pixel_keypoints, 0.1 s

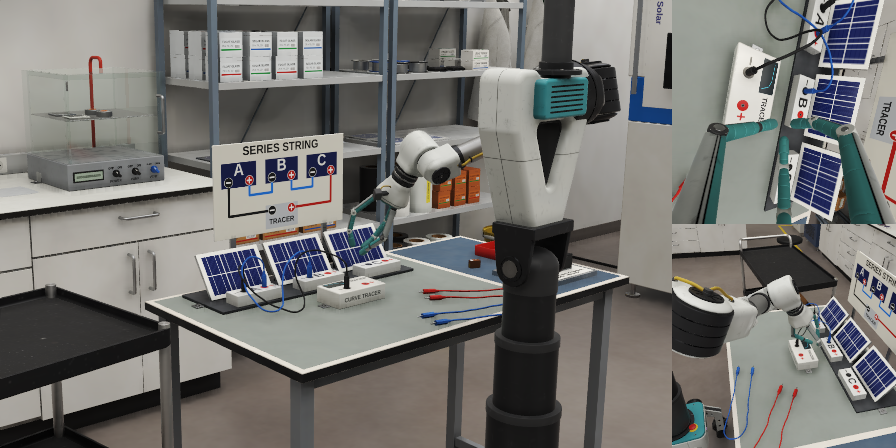R 60 55 2366, -48 78 41, -32 -59 75, 22, tips 0 -18 200, 15 9 199, -15 9 199. Base. Camera 687, 1 -98 -22

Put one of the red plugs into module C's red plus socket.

R563472506540537502538527502t500501500i501500500m500501500 B500500500
